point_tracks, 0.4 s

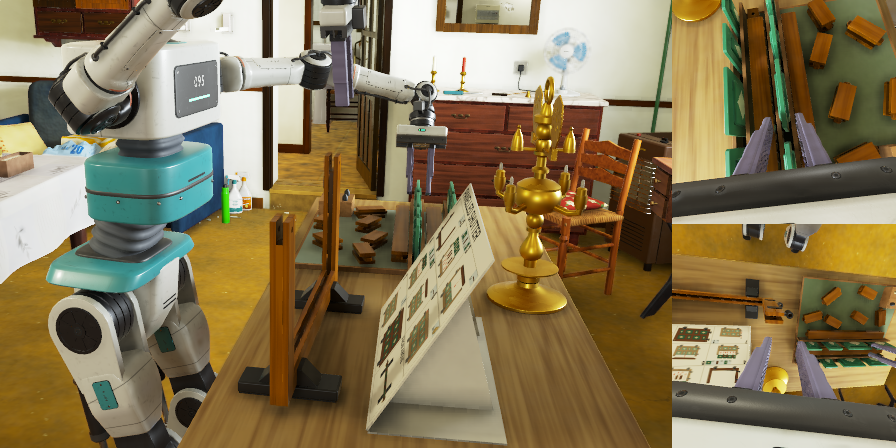R 16 -236 1304, 6 89 45, 18 -45 87, 38. L 212 -89 1812, -7 97 -22, -99 -6 9, 36. Base. Camera 546, 3 -96 -29
0: (339.7, 28.2, 1.250)
1: (340.7, 99.1, 1.279)
2: (346.1, 89.9, 1.329)
10: (420.1, 143.8, 1.839)
11: (406.9, 187.7, 1.815)
12: (428.8, 188.8, 1.810)
base: (0.000, 0.000, 0.000)

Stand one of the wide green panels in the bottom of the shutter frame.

0: (339.5, 28.1, 1.251)
1: (340.6, 99.1, 1.279)
2: (346.1, 89.9, 1.329)
10: (419.3, 155.4, 1.832)
11: (406.2, 199.7, 1.808)
12: (428.1, 200.8, 1.803)
